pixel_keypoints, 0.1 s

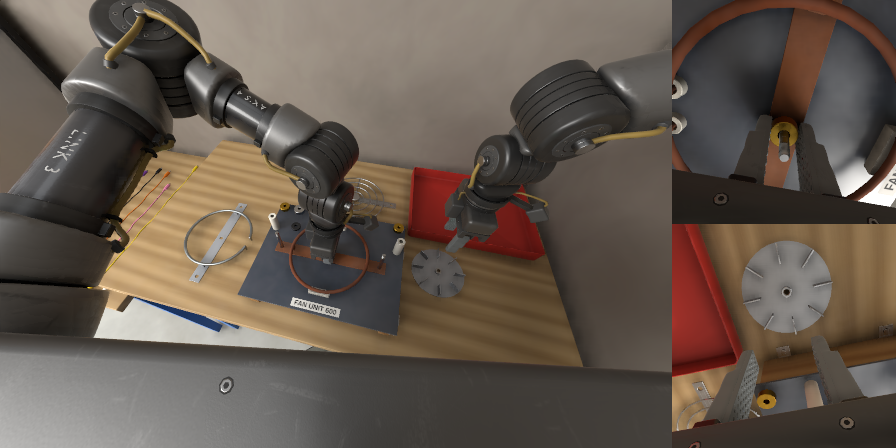R 256 27 496, 0 58 82, -23 80 -56, 48. L -16 73 547, 0 57 82, -23 80 -56, 23. Base. Head 3 55. Camera 583, 0 -57 -82

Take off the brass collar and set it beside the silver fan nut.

R642463500613498500615536500 L491497480490550487495531480 B500500500
